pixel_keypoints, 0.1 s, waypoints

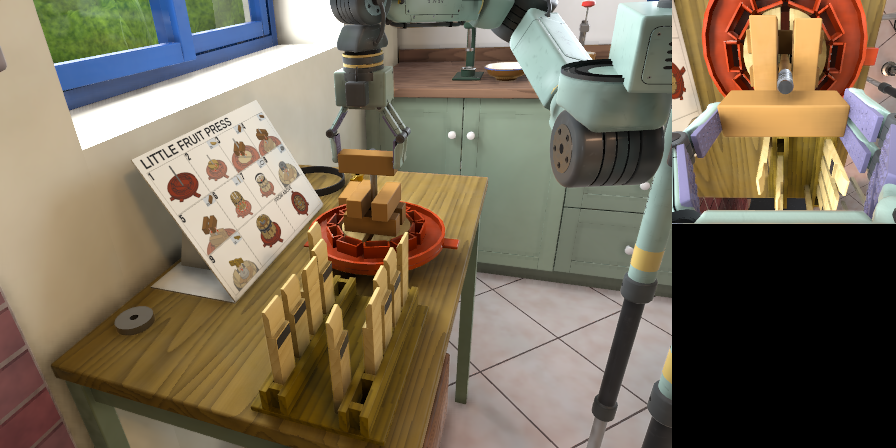R 54 -113 816, 7 88 46, 93 10 -34, 98. Base. Camera 1259, -7 -89 -46

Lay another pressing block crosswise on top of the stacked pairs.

R529315514502416511562422516 B500500500
